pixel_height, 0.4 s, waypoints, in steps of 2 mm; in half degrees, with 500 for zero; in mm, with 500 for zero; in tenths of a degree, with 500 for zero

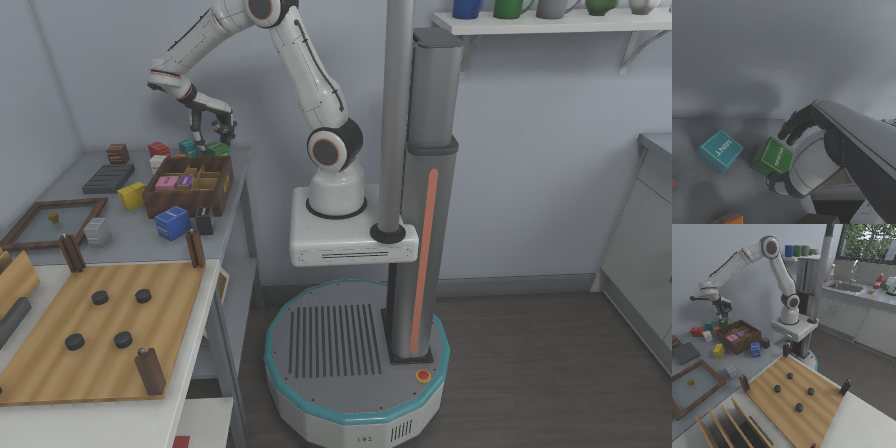R -413 592 1388, 1 100 -1, 62 0 79, 67, tips 21 23 177, 34 111 178, 9 111 178, -14 57 93, -30 55 84. Base. Camera 1441, -1 55 83, 100 1 0

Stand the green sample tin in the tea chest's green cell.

R214143421500498500472t500510499i500494500m500494499r500500499l500501499 B500499500
